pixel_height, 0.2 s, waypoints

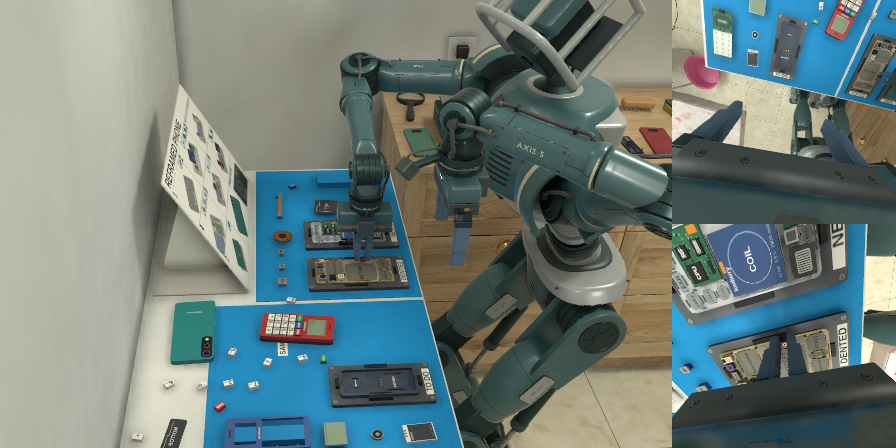R 85 1005 1333, 0 100 1, 100 0 4, 10. L 197 712 1001, 0 100 0, -8 0 100, 110. Base. Camera 1032, 2 57 82, 100 -3 0

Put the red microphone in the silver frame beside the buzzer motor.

R361252031500501500497 L448233319 B500500500
